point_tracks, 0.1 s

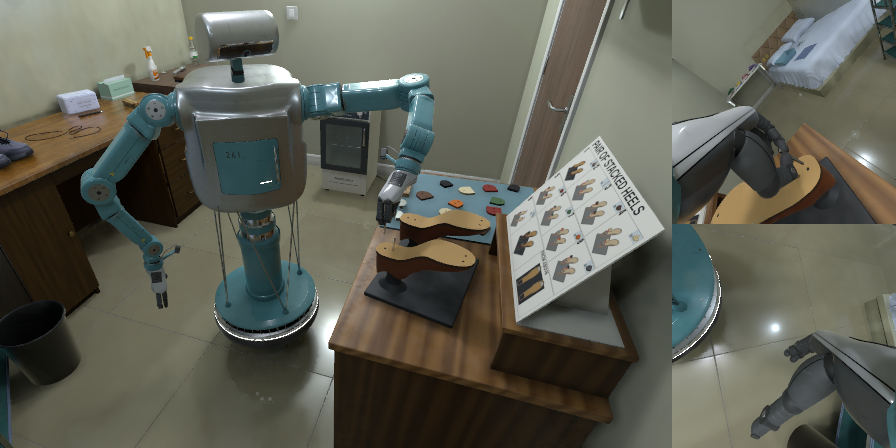R -670 260 1503, -24 46 85, 21 88 -42, 96, tips 15 -12 123, 21 106 124, 4 106 125. L 127 1 978, -6 88 47, 49 -38 78, 0, tips 18 -36 106, 20 -52 107, 7 -44 66. Base. Camera 1476, 1 -83 -55
0: (158.2, 279.4, 1.400)
1: (162.5, 275.8, 1.527)
2: (163.2, 304.3, 1.478)
3: (0.015, -0.012, 0.123)
4: (0.021, 0.106, 0.124)
5: (0.004, 0.106, 0.125)
10: (391.1, 179.0, 0.921)
11: (386.7, 221.8, 0.985)
12: (383.6, 224.8, 0.970)
13: (0.018, -0.036, 0.106)
14: (0.020, -0.052, 0.107)
15: (0.007, -0.044, 0.066)
base: (0.000, 0.000, 0.000)

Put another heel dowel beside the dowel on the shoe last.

0: (158.2, 279.4, 1.400)
1: (162.4, 275.8, 1.527)
2: (163.2, 304.3, 1.478)
10: (391.8, 184.9, 0.926)
11: (387.4, 227.1, 0.990)
12: (384.4, 230.2, 0.974)
13: (0.018, -0.039, 0.105)
14: (0.020, -0.050, 0.106)
15: (0.007, -0.044, 0.067)
